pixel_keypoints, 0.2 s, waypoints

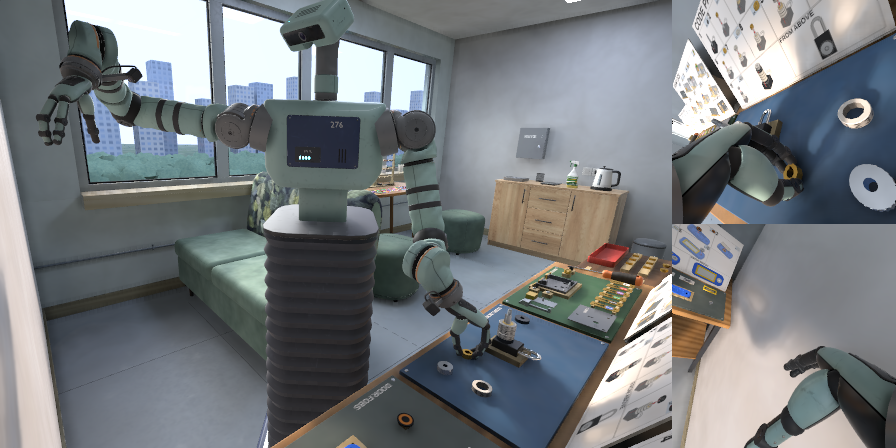R -472 -155 626, -3 97 25, -3 25 -97, 81, tips 13 -10 103, 18 89 104, 3 90 105. L 263 254 688, -3 97 25, -100 -5 7, 14, tips 12 -25 104, 20 -51 105, 5 -52 104. Base. Camera 421, 4 -97 -25

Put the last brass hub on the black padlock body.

R231265500 L639600496625682495635683497t501491498i499505499m500502499 B500500500
